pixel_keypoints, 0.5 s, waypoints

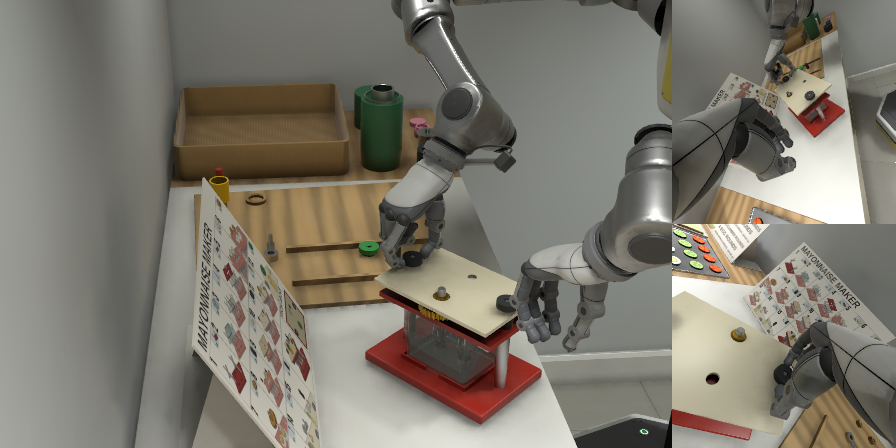R 113 54 1479, -1 88 48, -81 28 -52, 19, tips 16 26 122, 17 76 124, 7 47 77, -11 45 68. L 261 127 1162, 0 87 49, 60 39 -70, 14, tips 16 -35 134, 25 -66 135, 6 -66 135, -11 -66 131. Base. Camera 925, 0 -87 -49

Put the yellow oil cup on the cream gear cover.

R571409498579511500554526497t499493500i499507500m500500502r500499503 L734527500735672499710648501t500500500i500500500m500501500r500500500 B500500500
